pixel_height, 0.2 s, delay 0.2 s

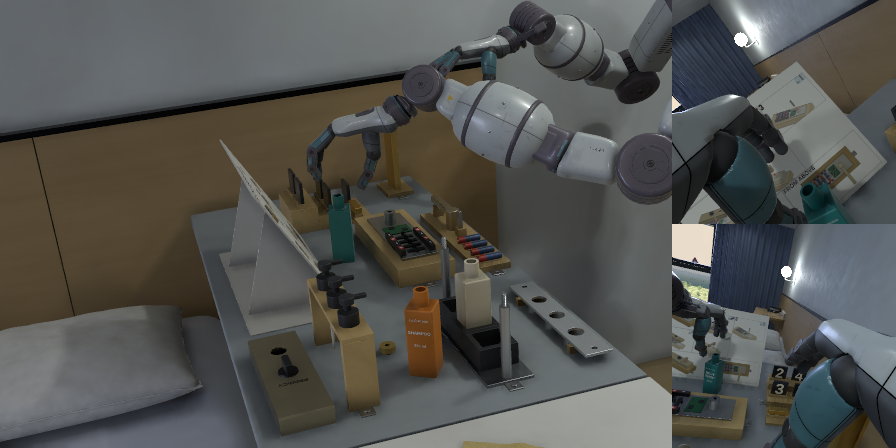R 240 465 1957, -39 84 -38, -92 -40 4, 119, tips 21 -14 152, 30 130 154, 6 130 154. L -46 543 1695, -35 94 1, 94 35 -1, 74, tips 21 -11 153, 30 -105 154, 6 -105 154. Camera 737, -4 36 93, 99 10 0

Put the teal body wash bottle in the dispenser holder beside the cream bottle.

R459095272500500500500t500500500i500500500m500500500 L336174190500502501501t500500500i500500500m500500500
